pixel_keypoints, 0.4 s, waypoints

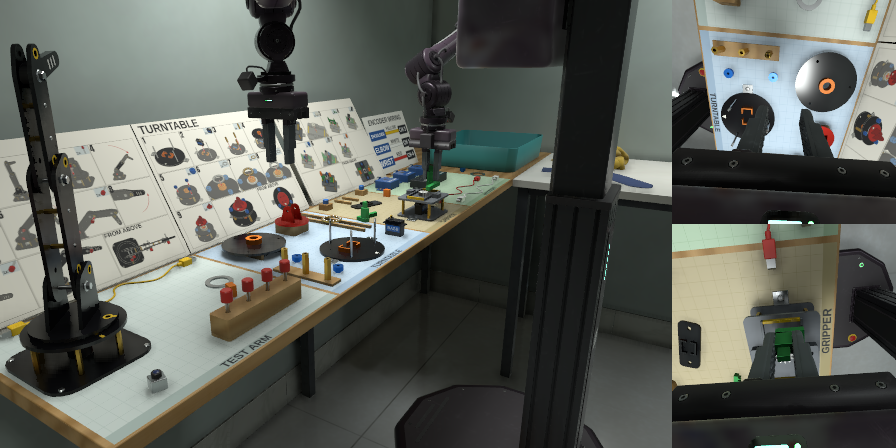R 251 -129 1357, 2 95 31, 83 16 -53, 17. L -107 -129 987, 2 95 30, -83 -15 53, 34. Base. Camera 387, -1 -95 -30

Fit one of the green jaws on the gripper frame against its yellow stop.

R595361502590429499597430506 L440302500433397500455400500 B500500500
